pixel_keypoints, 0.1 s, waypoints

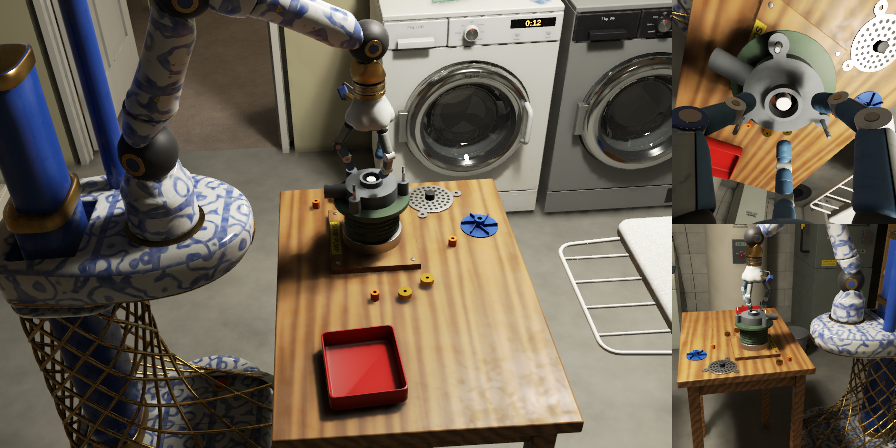R 68 -120 1450, 5 79 60, 100 -7 1, 62, tips 0 -39 147, 33 19 147, -34 19 147. Base. Camera 1784, -4 -79 -61

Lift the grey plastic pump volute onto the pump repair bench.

R532334505515416504551413504t500504500i495497500m505497500 B500500500
